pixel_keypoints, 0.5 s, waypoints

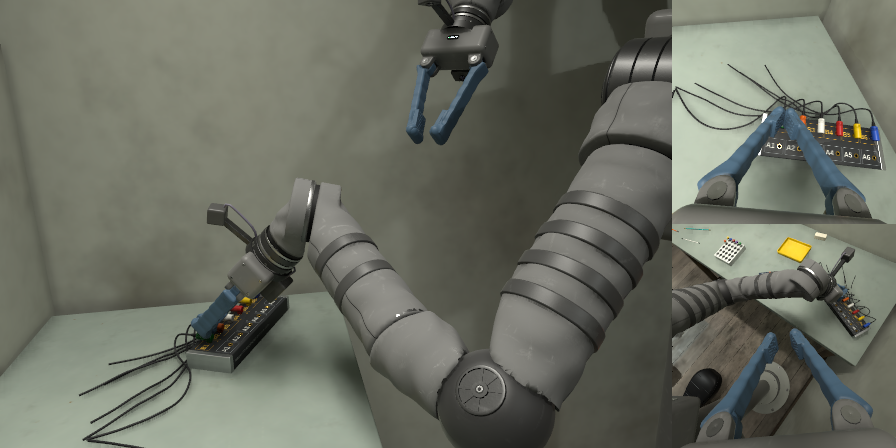R 126 -128 782, -36 89 -27, -78 -14 61, 20. L -191 147 832, -65 64 41, 30 -28 91, 0. Camera 417, -5 -96 -28

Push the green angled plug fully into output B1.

R617254500616362484566358515 L416561494379624516358650472
